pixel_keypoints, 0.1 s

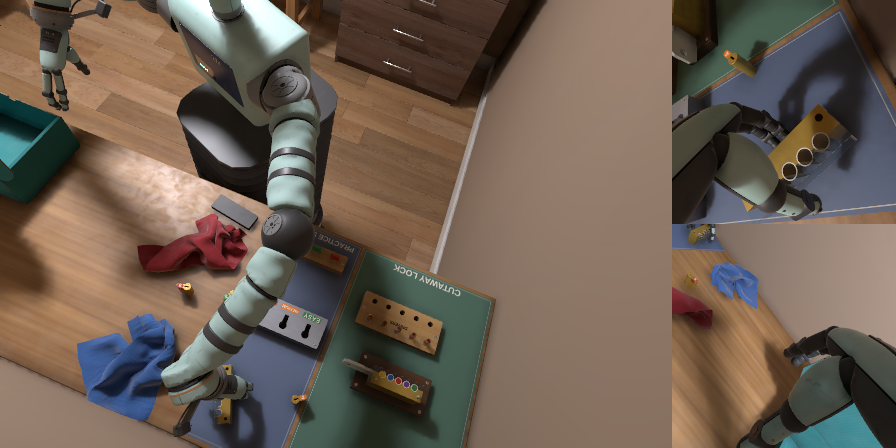R -526 -273 822, -12 45 88, -19 87 -47, 81, tips 13 -10 103, 18 89 104, 3 90 105. L -236 355 857, -46 42 78, -89 -13 -44, 58, tips 13 -4 105, 20 -74 105, 5 -75 106. Base. Camera 975, 12 -45 -89

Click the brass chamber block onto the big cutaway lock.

R209220500 L402741500370752502403750498t500496500i499506500m500505500 B500500500
